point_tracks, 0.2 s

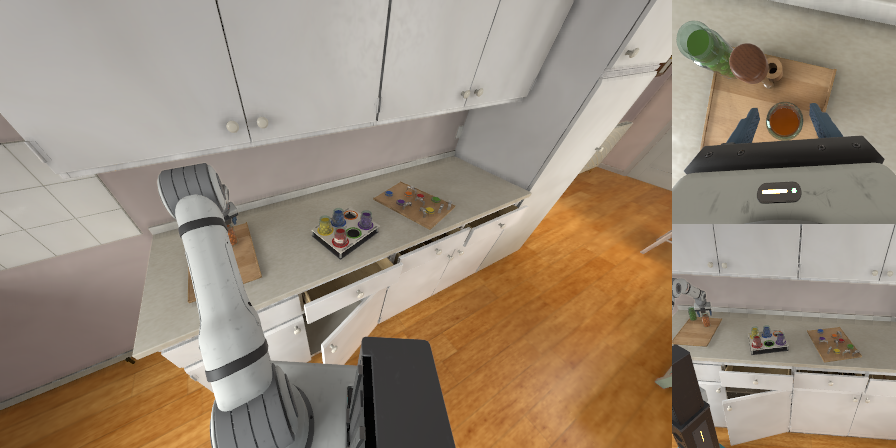R -476 8 958, -28 49 82, 73 -45 52, 73. Base. Head -87 41. Camera 742, 0 -76 -65
0: (219.8, 209.8, 0.859)
1: (212.7, 230.0, 0.934)
2: (234.1, 220.2, 0.982)
base: (0.000, 0.000, 0.000)
head: (-1.517, 0.714)

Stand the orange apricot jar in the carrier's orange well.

0: (221.7, 213.9, 0.873)
1: (214.5, 233.5, 0.947)
2: (235.6, 223.6, 0.996)
